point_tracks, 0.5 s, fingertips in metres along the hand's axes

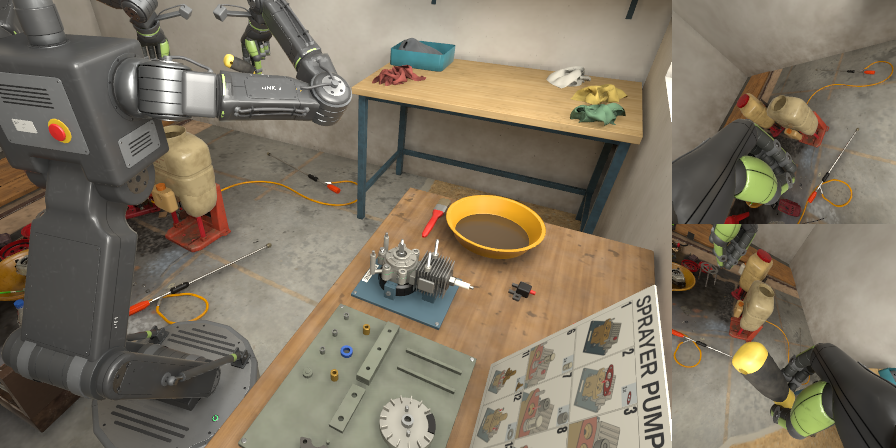R -218 -409 1159, 3 81 58, -45 -51 73, 16, tips 13 31 124, 22 61 124, 4 61 124, -10 43 56, -22 42 51. L -480 -429 1220, 1 81 59, 28 57 -78, 0, tips 14 -41 123, 21 -51 125, 4 -49 125, -12 -51 122, -28 -53 109. Base. Camera 1476, -2 -80 -60
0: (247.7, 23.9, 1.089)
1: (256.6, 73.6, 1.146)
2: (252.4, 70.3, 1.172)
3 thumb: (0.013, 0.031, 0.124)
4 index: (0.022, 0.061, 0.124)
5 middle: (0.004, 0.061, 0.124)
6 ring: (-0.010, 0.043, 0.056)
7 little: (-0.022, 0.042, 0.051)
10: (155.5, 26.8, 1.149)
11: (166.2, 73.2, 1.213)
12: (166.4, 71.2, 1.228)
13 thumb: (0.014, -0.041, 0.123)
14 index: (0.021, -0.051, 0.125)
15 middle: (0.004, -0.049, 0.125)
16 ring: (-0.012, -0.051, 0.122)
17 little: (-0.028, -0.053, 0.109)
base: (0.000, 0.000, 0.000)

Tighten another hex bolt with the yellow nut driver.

0: (248.0, 23.2, 1.088)
1: (255.8, 72.3, 1.150)
2: (253.4, 70.4, 1.165)
3 thumb: (0.014, 0.054, 0.115)
4 index: (0.022, 0.056, 0.122)
5 middle: (0.005, 0.043, 0.114)
7 little: (-0.021, 0.042, 0.051)
10: (155.5, 26.8, 1.150)
11: (166.2, 73.3, 1.213)
12: (166.4, 71.2, 1.228)
13 thumb: (0.015, -0.044, 0.123)
14 index: (0.021, -0.049, 0.124)
